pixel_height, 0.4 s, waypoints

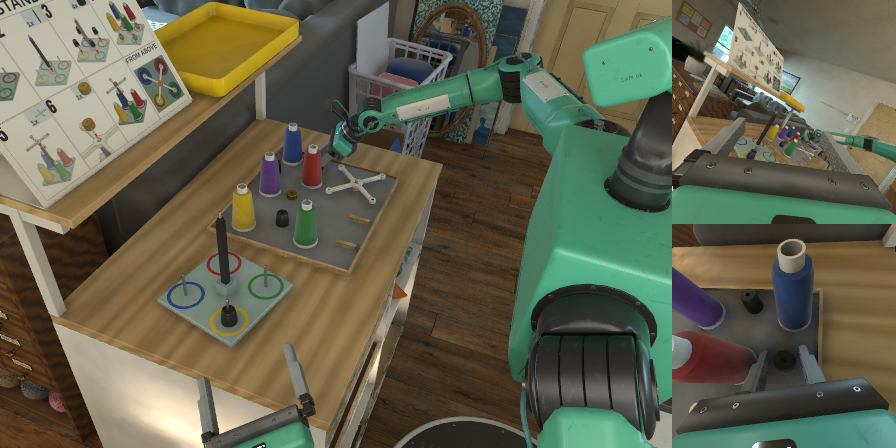R 5 835 1268, -64 77 7, 10 -1 99, 44. L -75 615 427, -31 -20 93, 90 -36 23, 110. Base. Camera 865, 4 64 77, 100 -7 0

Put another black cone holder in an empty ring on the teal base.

R316160031500500500460 L246370249 B500500500
